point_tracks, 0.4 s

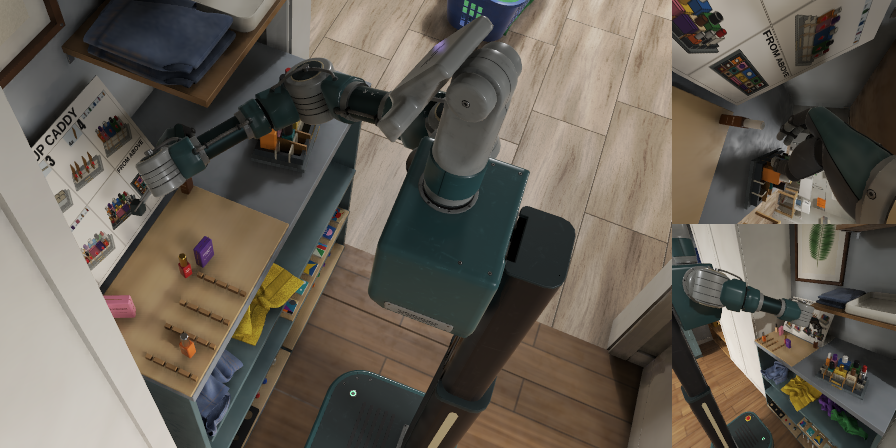R -297 -144 1482, 49 5 87, -62 -67 39, 26, tips 15 26 125, 24 68 125, 7 67 125, -10 40 66, -21 39 59. Base. Camera 1321, 6 -54 -84
0: (155.3, 147.5, 1.378)
1: (201.7, 162.6, 1.473)
2: (189.8, 148.8, 1.491)
3: (0.015, 0.026, 0.125)
4: (0.024, 0.068, 0.125)
5: (0.007, 0.067, 0.125)
6: (-0.010, 0.040, 0.066)
7: (-0.021, 0.039, 0.059)
base: (0.000, 0.000, 0.000)

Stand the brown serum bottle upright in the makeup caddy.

0: (135.0, 156.2, 1.388)
1: (184.4, 166.6, 1.481)
2: (172.4, 152.8, 1.499)
7: (-0.022, 0.039, 0.059)
